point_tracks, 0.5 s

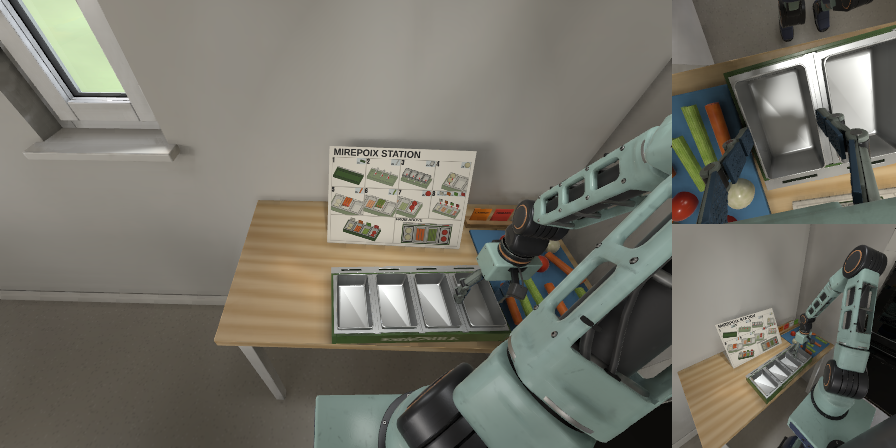R 360 181 708, -1 67 74, -100 1 -2, 90. Base. Camera 1579, 0 -67 -74
0: (499.7, 268.8, 0.619)
1: (500.3, 294.7, 0.709)
2: (457.1, 295.6, 0.707)
base: (0.000, 0.000, 0.000)

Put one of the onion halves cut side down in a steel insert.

0: (506.5, 260.7, 0.595)
1: (506.2, 288.5, 0.685)
2: (461.4, 289.4, 0.683)
